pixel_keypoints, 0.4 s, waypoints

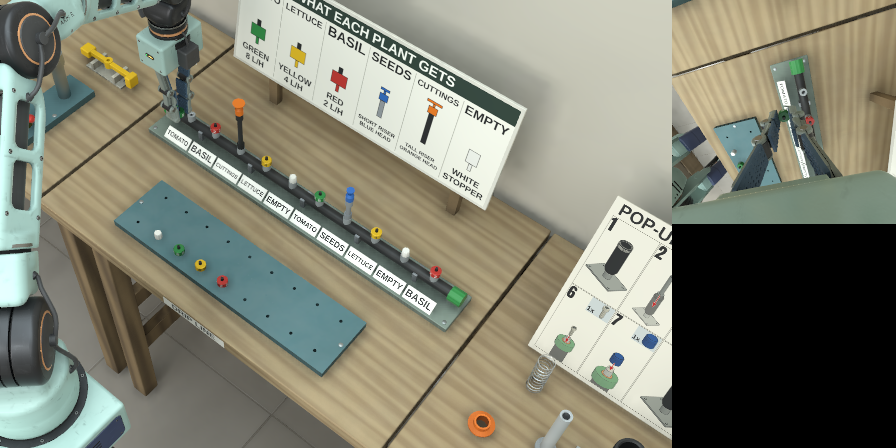R -283 -211 1574, -6 60 80, 61 -61 50, 17. Base. Camera 1290, 6 -58 -81

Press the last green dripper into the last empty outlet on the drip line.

R348225517348303519357294513 B500500500
